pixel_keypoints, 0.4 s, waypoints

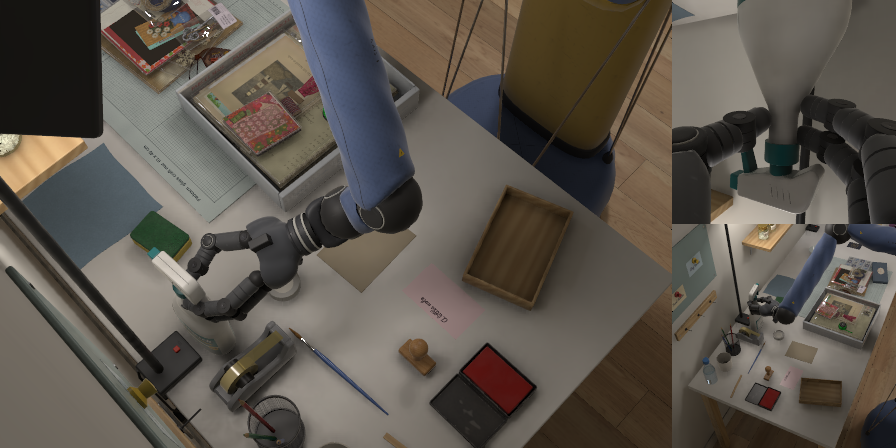R -214 101 1214, -87 45 20, 33 84 -42, 23, tips 0 -23 176, 15 23 177, -15 22 178. Camera 1317, -4 -44 -90

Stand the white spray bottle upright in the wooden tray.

R426534479355574476360598481t500529486i500476491m500477490
